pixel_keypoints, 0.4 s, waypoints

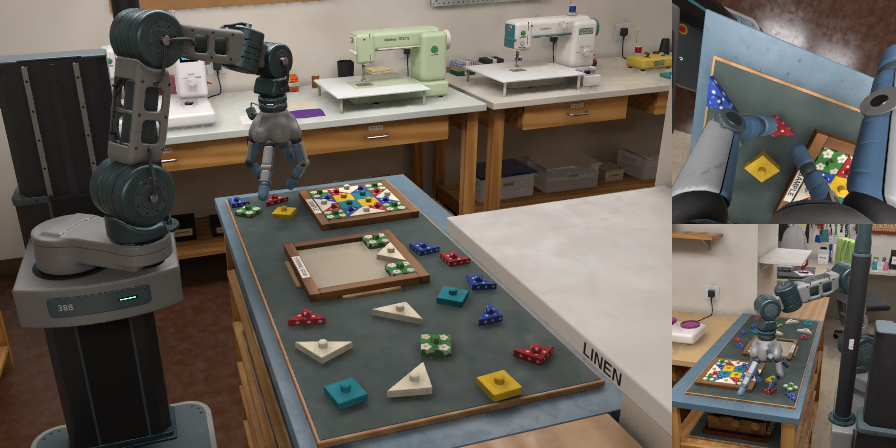R -125 -92 1497, 3 92 39, 99 3 -16, 31, tips 0 -25 157, 124 0 138, 0 25 157, -124 0 138. Base. Camera 547, -4 -92 -39

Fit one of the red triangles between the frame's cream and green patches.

R438366504433446504452447505t500500500i500500499m500500500r500500499
